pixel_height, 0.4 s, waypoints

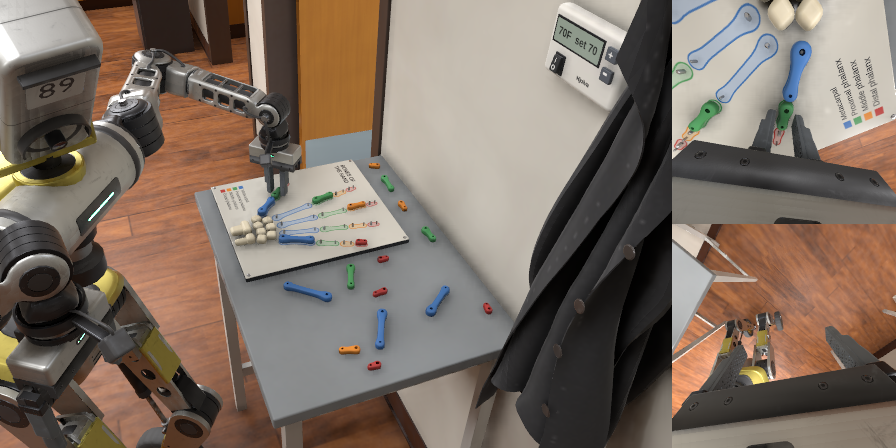R -281 615 442, 0 100 0, -24 0 -97, 110. L -126 878 1216, 0 100 0, -93 0 37, 24. Base. Camera 910, 1 63 78, 100 -1 0

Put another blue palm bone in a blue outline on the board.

R084394295 L281185058500497500500 B500500500
